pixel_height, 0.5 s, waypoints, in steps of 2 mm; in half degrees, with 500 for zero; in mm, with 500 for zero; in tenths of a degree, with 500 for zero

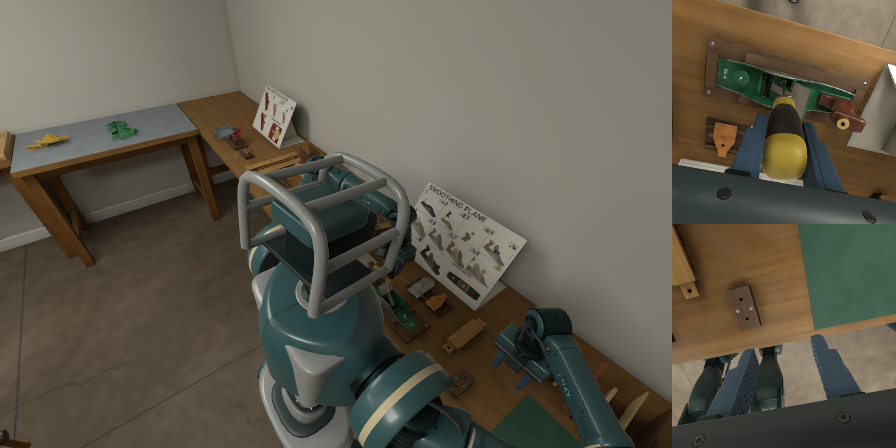R 408 758 353, -1 100 1, 57 1 -82, 50. L 183 767 691, -1 100 0, -58 -1 81, 29. Base. Camera 1826, 0 65 76, 100 0 0

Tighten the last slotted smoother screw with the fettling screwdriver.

R508372534 L392266531500417499472 B500500500
